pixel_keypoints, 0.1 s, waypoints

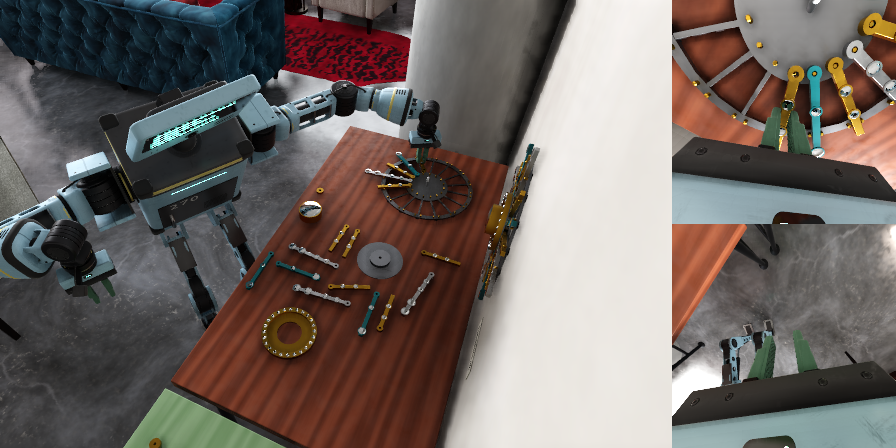R -582 177 1085, 0 68 74, -83 42 -38, 26. L 330 -252 1683, 0 67 74, -100 6 -5, 11. Base. Camera 1120, 0 -67 -74

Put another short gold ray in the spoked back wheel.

R248560499278597499259610499 L588369506580406506585406506 B500500500
